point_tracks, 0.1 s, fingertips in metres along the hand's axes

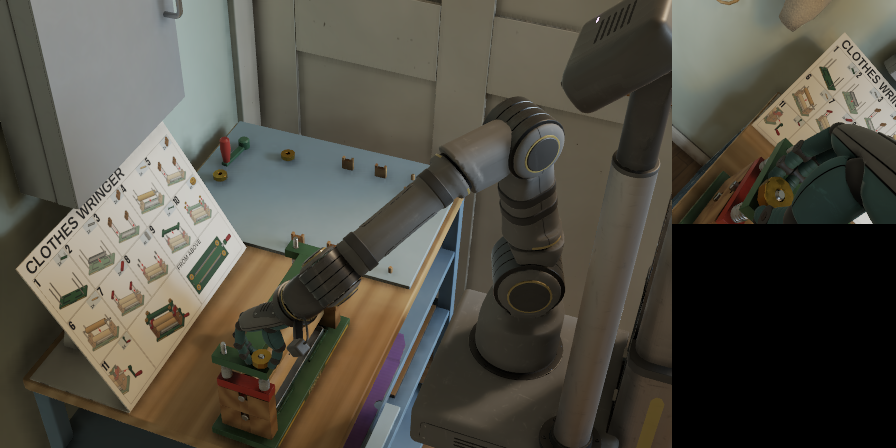R -107 192 1409, 1 77 63, -90 -26 33, 22, tips 13 22 104, 19 56 106, 3 57 105. Base. Camera 1249, -1 -76 -65
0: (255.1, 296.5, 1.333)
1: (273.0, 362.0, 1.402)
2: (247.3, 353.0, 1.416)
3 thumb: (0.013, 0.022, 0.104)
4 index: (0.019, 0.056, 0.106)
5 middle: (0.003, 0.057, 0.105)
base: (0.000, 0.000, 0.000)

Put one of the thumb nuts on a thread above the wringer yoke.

0: (254.9, 296.8, 1.332)
1: (262.1, 362.7, 1.401)
2: (255.0, 349.8, 1.419)
3 thumb: (0.015, 0.034, 0.101)
4 index: (0.018, 0.046, 0.103)
5 middle: (0.003, 0.052, 0.104)
